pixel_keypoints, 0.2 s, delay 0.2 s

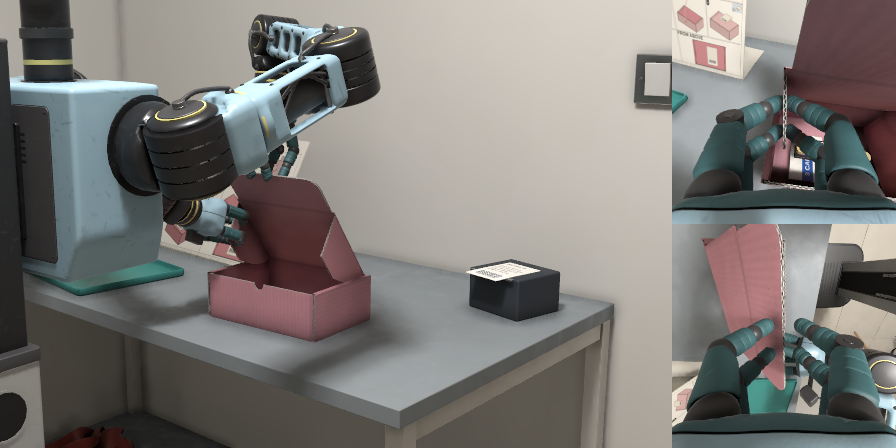R -114 -87 1516, -7 99 10, -60 4 -80, 20, tips 19 -18 131, 19 18 131, -19 18 131, -19 -18 131. L -176 12 1624, 50 26 83, 85 2 -52, 0, tips 19 7 129, 19 -6 129, -19 -6 129, -19 6 129. Base. Camera 485, 0 -98 -20

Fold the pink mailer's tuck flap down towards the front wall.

R428330491432438493414439491t500501500i500500500m500500500r500500500 L359481501406509501397509501t500483491i500531477m500530478r500470479 B500500500
